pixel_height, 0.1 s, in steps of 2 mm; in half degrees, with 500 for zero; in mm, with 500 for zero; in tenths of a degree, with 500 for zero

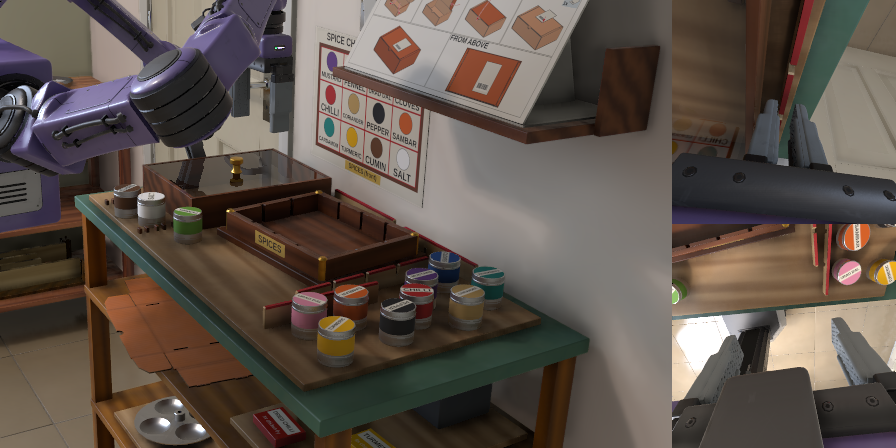R -98 323 1322, 0 100 0, 61 0 -79, 94. L -274 549 1889, 26 95 17, -55 0 83, 16. Base. Camera 1466, 2 35 94, 100 -5 0

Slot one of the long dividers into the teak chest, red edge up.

R258115572 L194161449500500499500 B500500500
